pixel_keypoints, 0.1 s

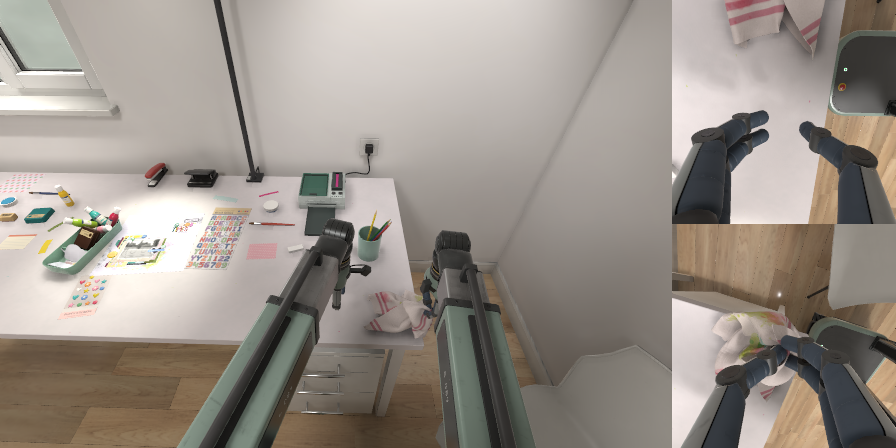R 252 227 847, 0 74 67, 32 64 -70, 0, tips 0 -5 146, 12 5 147, -12 5 147. L 5 203 872, 0 74 67, -6 67 -74, 33, tips 0 26 146, 12 -25 147, -12 -24 147. Camera 1574, 0 -74 -67

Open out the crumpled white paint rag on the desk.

R602583500t500535475i500472483m500471482 L522578491521632492519607492t500500500i500500500m500500500
